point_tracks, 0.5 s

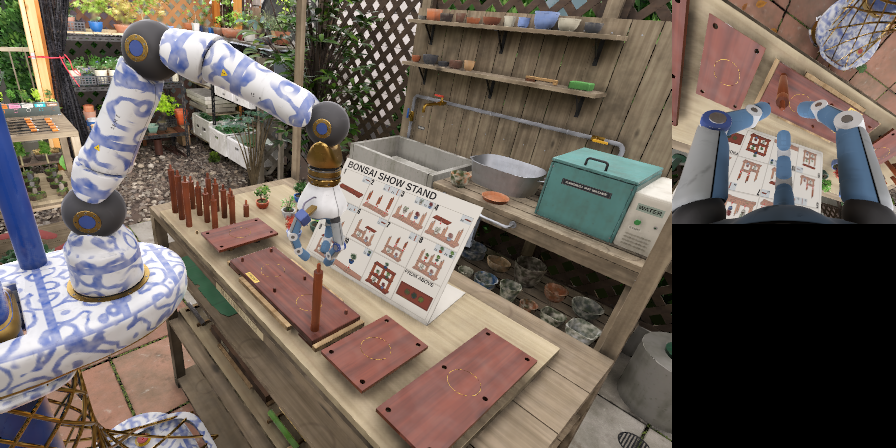R -32 57 782, -7 89 44, -64 -38 67, 36, tips 0 -26 146, 23 13 147, -23 13 146. Base. Camera 640, 8 -89 -46
0: (322.0, 195.5, 0.729)
1: (327.6, 258.5, 0.763)
2: (310.0, 246.1, 0.801)
3: (0.000, -0.026, 0.146)
4: (0.023, 0.013, 0.147)
5: (-0.023, 0.013, 0.146)
base: (0.000, 0.000, 0.000)

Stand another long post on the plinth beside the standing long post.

0: (283.6, 148.3, 0.778)
1: (290.5, 209.4, 0.813)
2: (275.5, 199.8, 0.851)
4: (0.023, 0.013, 0.146)
